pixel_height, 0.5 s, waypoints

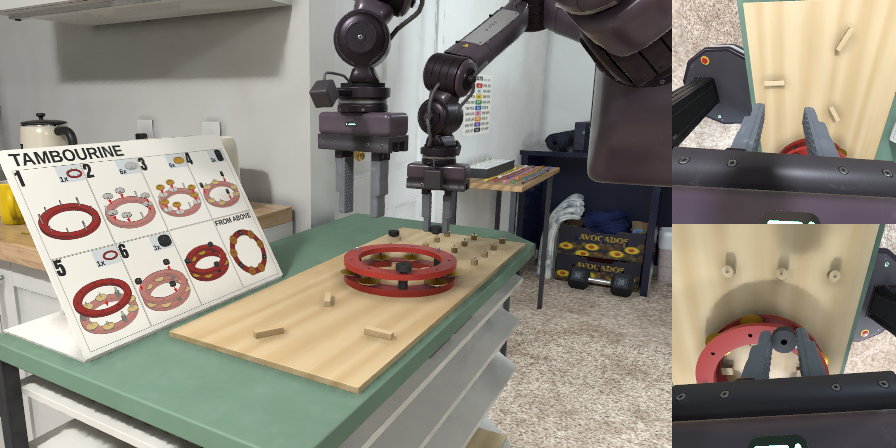R 194 241 1071, 0 100 0, 91 0 -41, 25. L 34 138 735, 0 100 0, -78 0 62, 40. Base. Camera 334, 0 22 98, 100 0 0

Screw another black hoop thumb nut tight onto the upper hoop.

R437235080499445500492 L360205195500500500500 B500501500
